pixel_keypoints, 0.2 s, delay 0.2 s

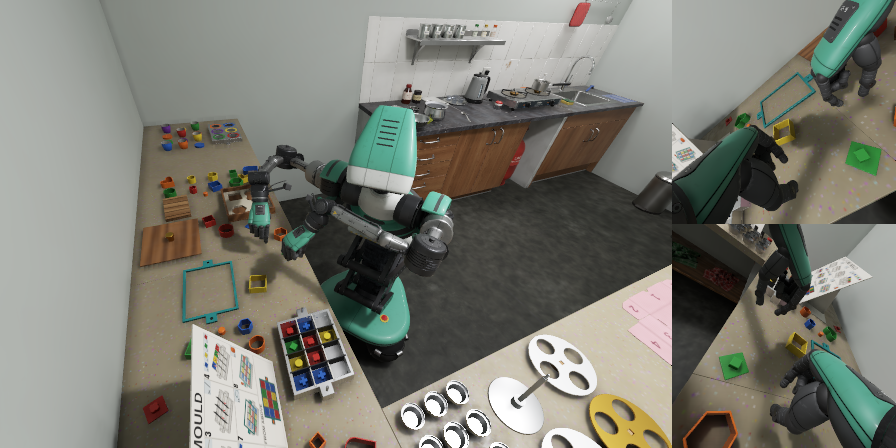R -265 48 1146, -7 76 64, 13 64 -75, 15, tips 15 26 124, 15 68 126, 7 44 74, -10 40 66, -22 39 60. L -144 111 1043, -6 77 63, 91 -22 35, 16, tips 15 -25 124, 15 -68 126, 6 -43 74, -10 -40 66, -21 -39 59. Base. Camera 854, 7 -77 -64

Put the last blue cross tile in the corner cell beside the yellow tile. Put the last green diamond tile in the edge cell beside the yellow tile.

R416458557419492549420497558t500501499i500500500m500500500r500500500l500500500 L451492583456528574449529581t500500500i500501500m500500500r500500500l500500500 B500500500
